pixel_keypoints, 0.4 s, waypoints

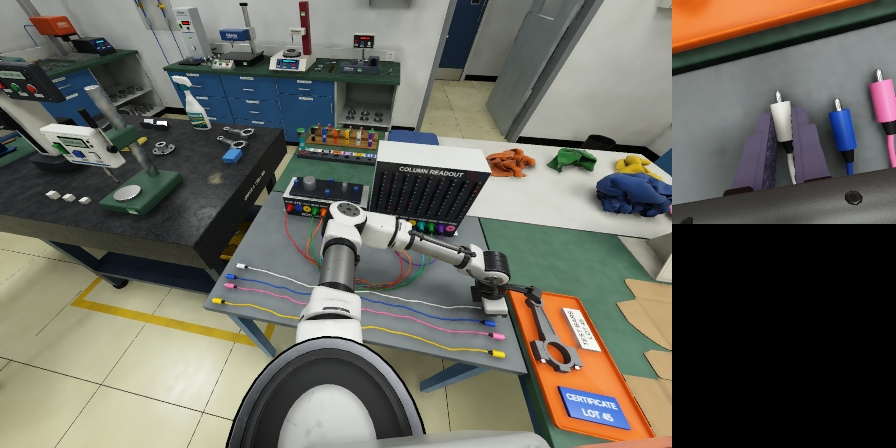R 457 252 664, 41 67 62, -20 73 -66, 13. Base. Camera 676, 0 -67 -74

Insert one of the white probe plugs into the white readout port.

R663565445657589457660598469 B500500500
